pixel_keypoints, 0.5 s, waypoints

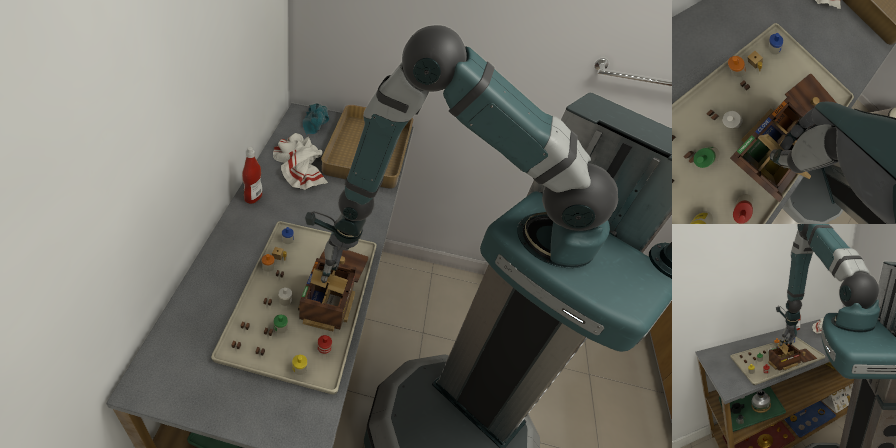R -24 129 1179, -29 94 17, 7 -15 99, 0, tips 19 46 123, 18 58 110, 7 43 74. Base. Camera 1047, 6 -71 -70

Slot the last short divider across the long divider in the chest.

R503514506488585506489582506t503521489i501493498m500500500 B500500500
